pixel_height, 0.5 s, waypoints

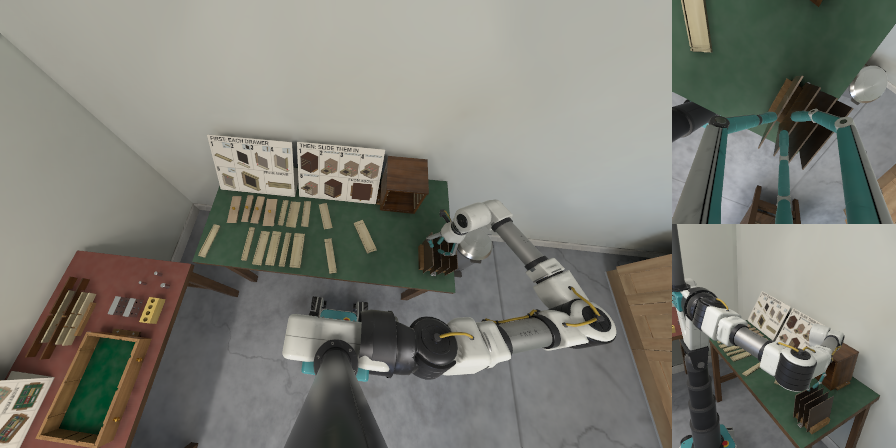R 425 998 331, 0 100 0, 99 0 -11, 26, tips 0 -19 199, 17 10 200, -17 10 200. Base. Camera 1180, -1 92 40, 100 1 0

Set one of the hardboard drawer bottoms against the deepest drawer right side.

R434246170500501500490t500504499i494497498m506496498 B500500500
